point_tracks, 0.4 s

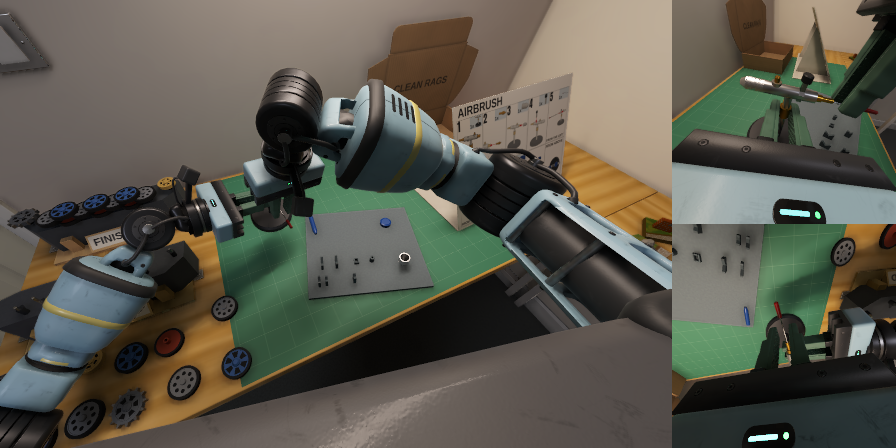R -101 -29 472, -24 49 84, -82 36 -44, 15. L -142 -55 531, 79 -31 53, 56 72 -41, 13. Base. Head -11 50. Camera 1344, 0 -64 -77
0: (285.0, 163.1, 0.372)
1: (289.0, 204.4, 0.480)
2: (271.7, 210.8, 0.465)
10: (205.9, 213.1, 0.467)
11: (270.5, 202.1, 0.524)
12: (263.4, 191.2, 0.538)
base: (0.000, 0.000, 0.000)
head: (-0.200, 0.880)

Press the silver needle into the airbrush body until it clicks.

0: (290.9, 171.2, 0.364)
1: (293.6, 211.3, 0.472)
2: (276.1, 218.1, 0.457)
10: (205.5, 212.9, 0.466)
11: (268.9, 199.5, 0.525)
12: (264.5, 192.8, 0.533)
head: (-0.199, 0.879)
